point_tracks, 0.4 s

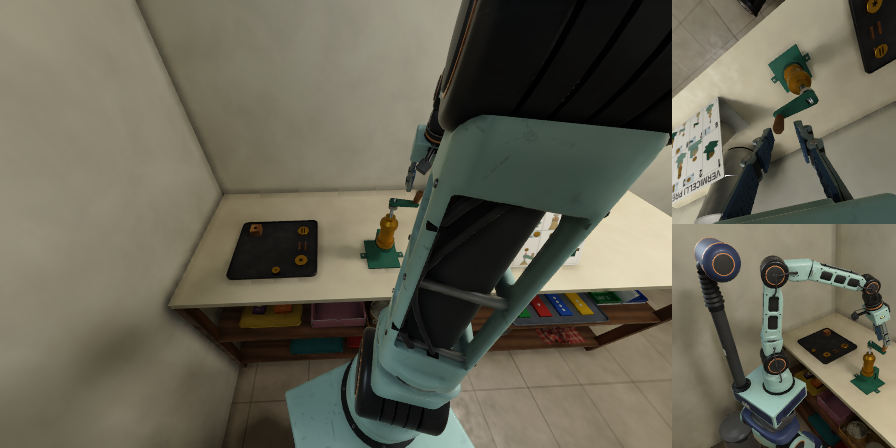R 237 -108 639, 9 44 89, -96 -20 20, 38. Base. Head -22 45. Camera 1498, 0 -71 -71
0: (430.3, 155.0, 0.532)
1: (428.8, 186.7, 0.633)
2: (407.8, 183.4, 0.644)
base: (0.000, 0.000, 0.000)
head: (-0.385, 0.784)

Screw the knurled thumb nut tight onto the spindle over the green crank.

0: (399.2, 143.7, 0.508)
1: (403.1, 180.2, 0.608)
2: (379.0, 177.1, 0.618)
